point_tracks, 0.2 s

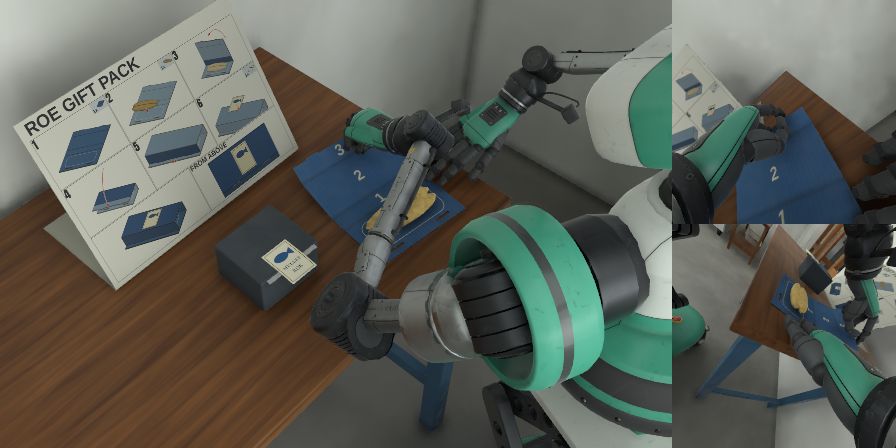R 253 -97 1589, -13 68 72, -82 33 -46, 30, tips 55 104 74, 27 143 97, 4 155 100, -18 144 98, -40 123 85. L 54 -128 1545, -17 48 86, 63 72 -27, 0, tips 33 -78 94, 29 -110 122, 5 -40 64, -10 -38 59, -22 -37 54. Base. Camera 1953, -1 -64 -77
0: (491.5, 119.2, 1.502)
1: (484.5, 165.5, 1.601)
2: (463.8, 173.9, 1.577)
3: (0.055, 0.104, 0.074)
4: (0.027, 0.143, 0.097)
5: (0.004, 0.155, 0.100)
6: (-0.018, 0.144, 0.098)
7: (-0.040, 0.123, 0.085)
10: (380.5, 111.1, 1.441)
11: (369.3, 154.8, 1.542)
12: (362.0, 146.9, 1.547)
13: (0.033, -0.078, 0.094)
14: (0.029, -0.110, 0.122)
15: (0.005, -0.040, 0.064)
16: (-0.010, -0.038, 0.059)
17: (-0.022, -0.037, 0.054)
base: (0.000, 0.000, 0.000)

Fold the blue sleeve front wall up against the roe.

0: (486.8, 125.2, 1.511)
1: (481.9, 170.6, 1.608)
2: (467.3, 177.5, 1.594)
4: (0.027, 0.144, 0.096)
5: (0.000, 0.127, 0.123)
6: (-0.018, 0.145, 0.097)
10: (384.1, 115.6, 1.439)
11: (372.8, 159.4, 1.539)
12: (365.5, 151.4, 1.545)
13: (0.033, -0.077, 0.095)
15: (0.005, -0.041, 0.064)
